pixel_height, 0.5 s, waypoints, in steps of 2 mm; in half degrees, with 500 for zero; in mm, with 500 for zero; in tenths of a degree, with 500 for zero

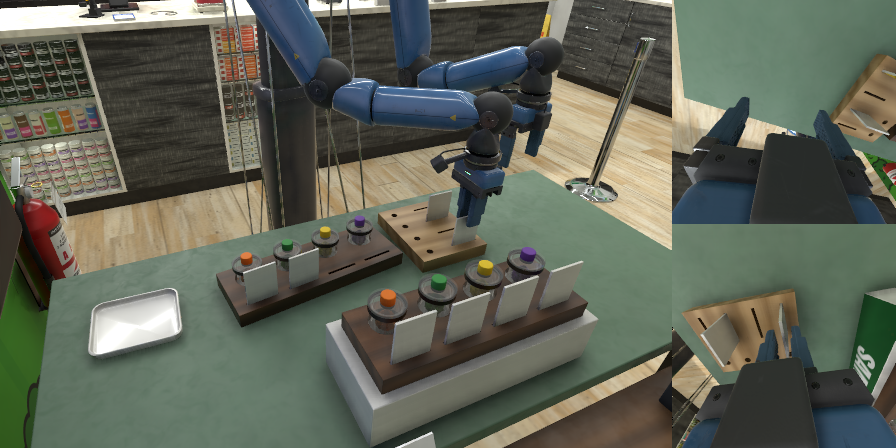R 281 510 776, 0 100 0, 41 0 -91, 22. L 430 454 954, 0 100 0, -83 0 -56, 94. Base. Camera 1466, 1 56 83, 100 -1 0

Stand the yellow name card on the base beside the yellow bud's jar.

R467219474500501500478 L517154506 B500500500
